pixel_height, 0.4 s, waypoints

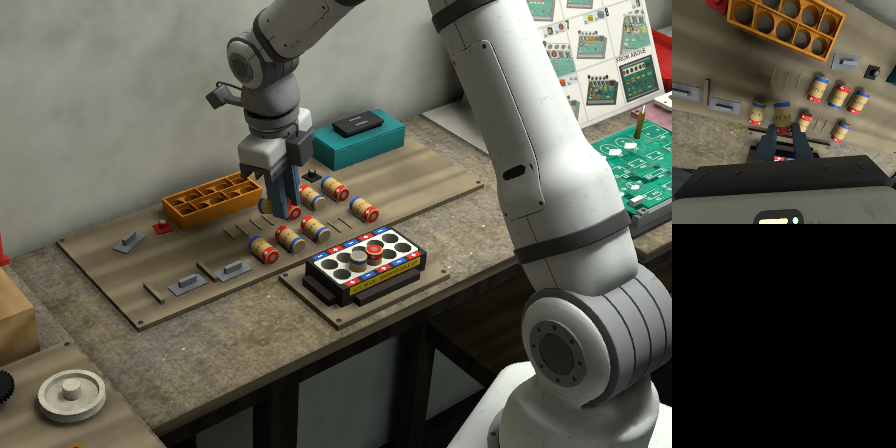R -29 779 1188, 15 99 5, 47 -11 87, 21. Camera 848, 3 56 83, 100 -5 0

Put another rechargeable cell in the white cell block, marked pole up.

R303205088490459453490
